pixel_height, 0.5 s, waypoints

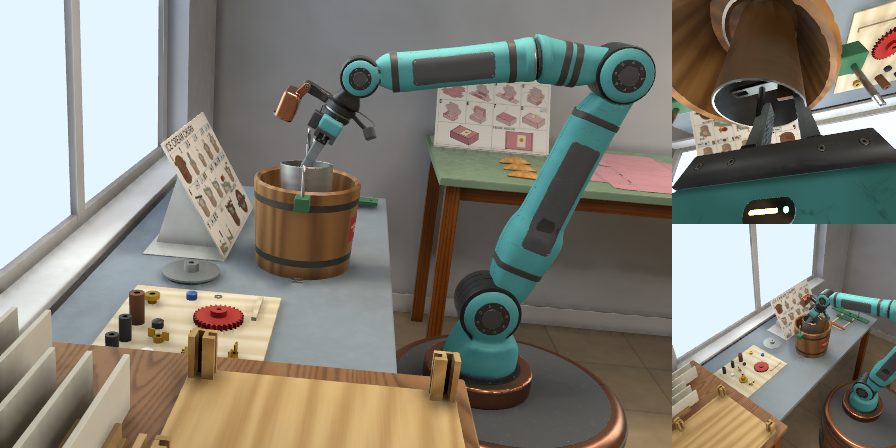R -33 398 1622, -45 89 0, -5 -2 -100, 31. Base. Camera 645, 2 31 95, 100 -8 0

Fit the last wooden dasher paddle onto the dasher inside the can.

R341155259500501499492
